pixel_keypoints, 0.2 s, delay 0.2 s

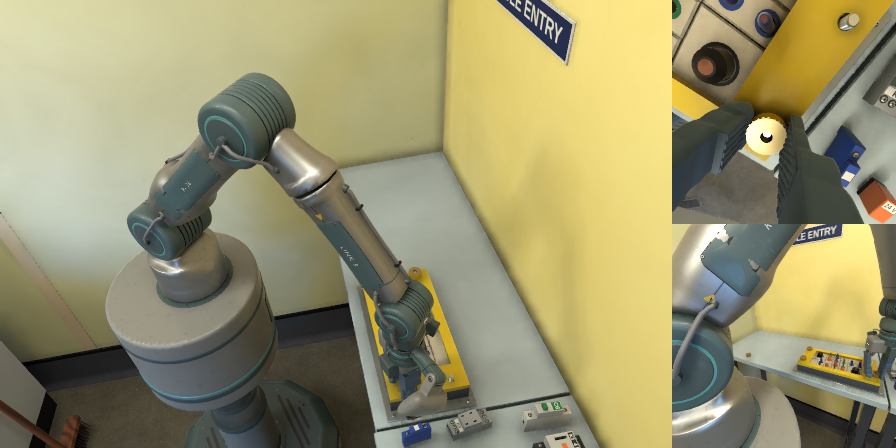R 136 318 993, 11 74 67, 45 56 -69, 26. Base. Camera 973, -11 -74 -67

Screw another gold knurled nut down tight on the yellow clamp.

R563694500566741491565755509 B500500500
